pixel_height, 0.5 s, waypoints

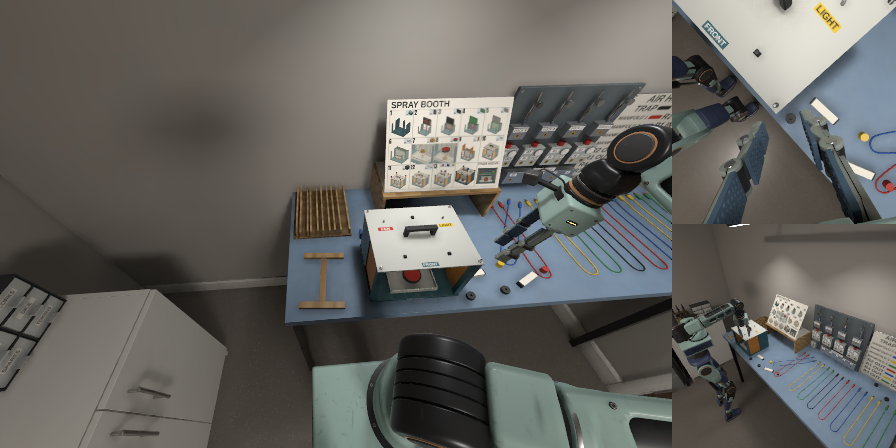R 404 470 343, -21 97 9, 38 0 92, 41. Base. Head -5 49. Camera 728, 0 75 66, 100 0 0

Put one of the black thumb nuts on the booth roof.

R478288059501507502500 B500500500 E501499
